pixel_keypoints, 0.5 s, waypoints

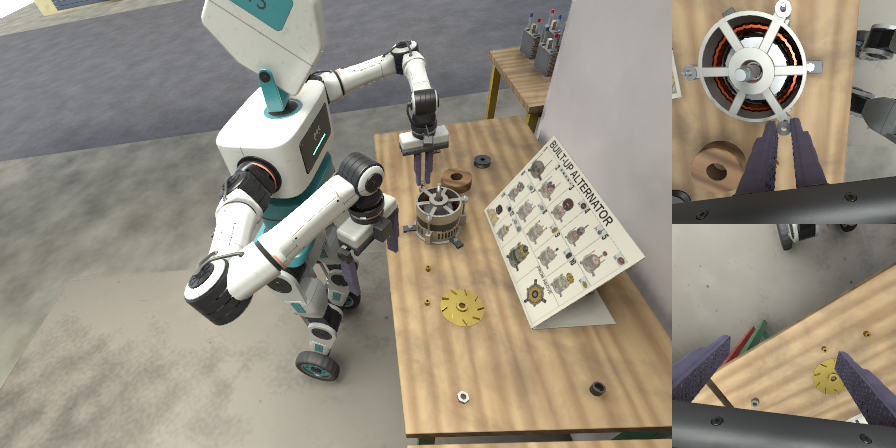R 84 94 792, 16 69 71, 65 -62 45, 128. L 267 -136 1112, 16 68 71, -98 19 4, 16. Base. Camera 887, -16 -69 -71

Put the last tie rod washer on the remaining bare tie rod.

R532507500 L585390511581438510588437510 B500500500
